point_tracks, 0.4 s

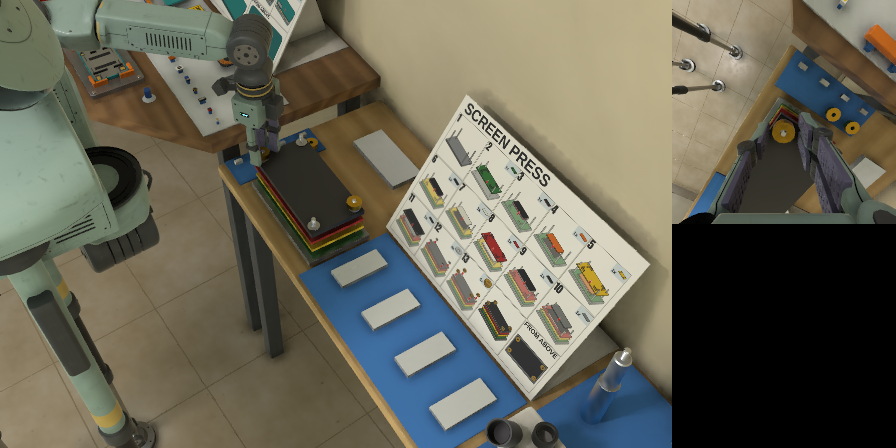R -140 -142 1412, 0 64 77, 43 -70 57, 36. Camera 1099, -1 -64 -77
0: (255.5, 99.4, 1.320)
1: (253.6, 157.6, 1.396)
2: (268.2, 138.5, 1.428)

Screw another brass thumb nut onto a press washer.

0: (255.5, 99.4, 1.319)
1: (256.6, 153.7, 1.402)
2: (265.3, 142.3, 1.421)
